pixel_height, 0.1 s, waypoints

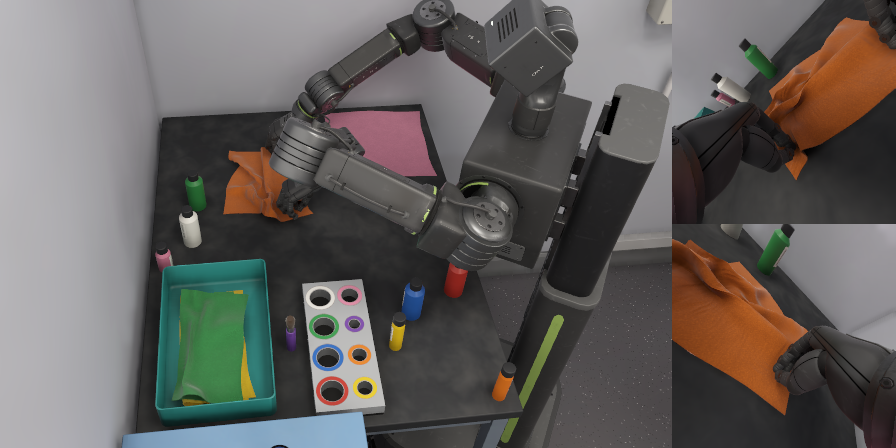R -98 1095 1246, -1 100 0, -99 -1 -12, 0, tips 11 35 102, 18 42 104, 3 50 104, -11 45 102, -23 46 92. L -59 1095 1070, 0 100 0, 99 0 12, 0, tips 12 -34 102, 18 -39 104, 4 -55 104, -10 -44 102, -23 -45 92. Base. Camera 1107, 2 73 68, 100 -3 0

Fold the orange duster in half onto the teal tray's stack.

R283155011500500500500t502498503i500498501m500499502r500496500l500495500 L296207012500501500499t506474485i498517491m500507497r500499500l500499500 B500500500
